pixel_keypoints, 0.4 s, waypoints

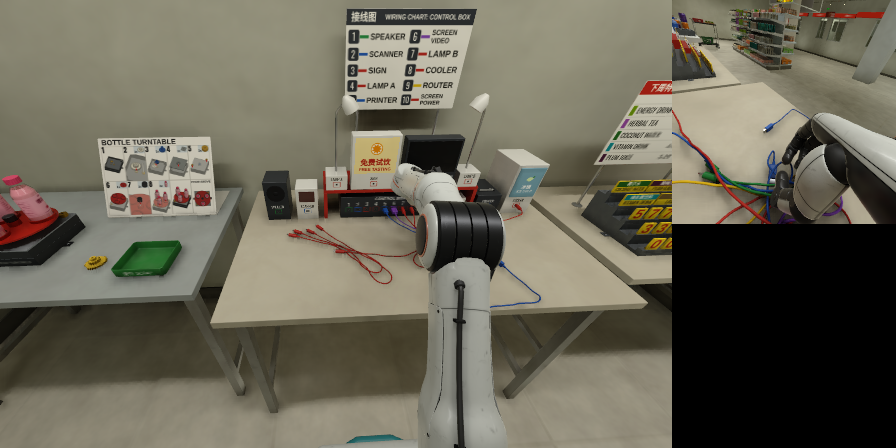R 393 67 874, 33 56 76, 62 47 -62, 3, tips 25 49 155, 26 85 157, 9 61 105, -14 57 93, -30 56 84. Base. Head -3 37. Camera 622, 0 -80 -60

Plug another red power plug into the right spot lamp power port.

R616499500612526500619531500t500500500i500500500m500500500r500501500l500500500 B500500500
